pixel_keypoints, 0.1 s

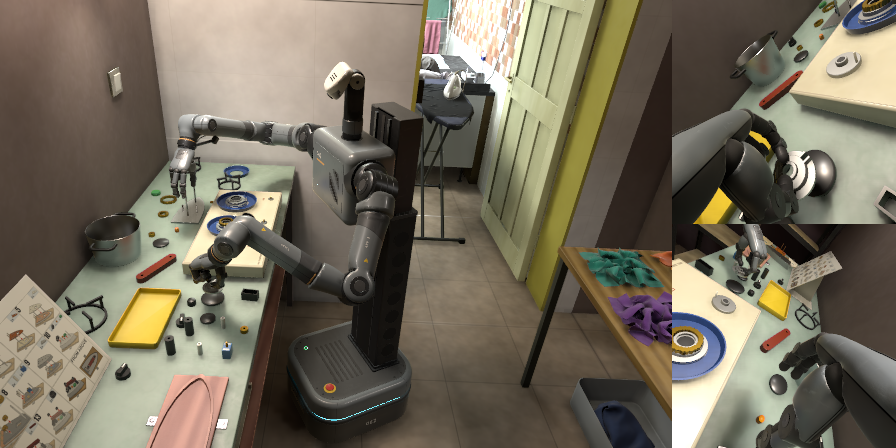R -519 -124 1726, -5 87 49, -22 47 -86, 75, tips 17 1 124, 28 92 125, 6 93 125, -13 40 66. L -357 174 1413, -4 86 51, 89 27 -38, 6, tips 17 -30 108, 25 -60 110, 6 -45 63, -14 -43 56. Base. Camera 1762, 4 -87 -50

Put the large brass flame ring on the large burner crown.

R341389520350430517339444523t500500500i500500500m500500500r500500500 L371537500377590501372588499t502489496i499510495m500500500r500500500 B500500500
